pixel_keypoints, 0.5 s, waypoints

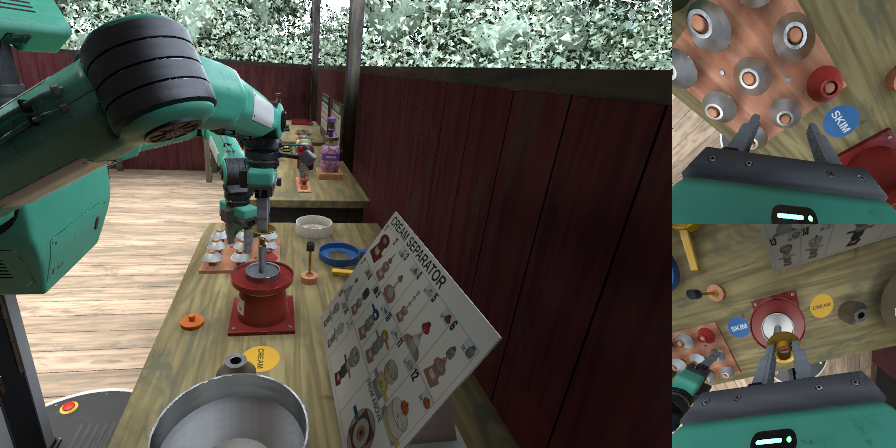R -151 -3 825, -6 94 35, 7 35 -93, 24. L -272 57 1109, -6 93 36, 75 28 -60, 70. Base. Camera 537, 6 -93 -37

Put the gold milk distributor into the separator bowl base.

R427419519428496515426506523 L402468499413536500394521499 B500500500
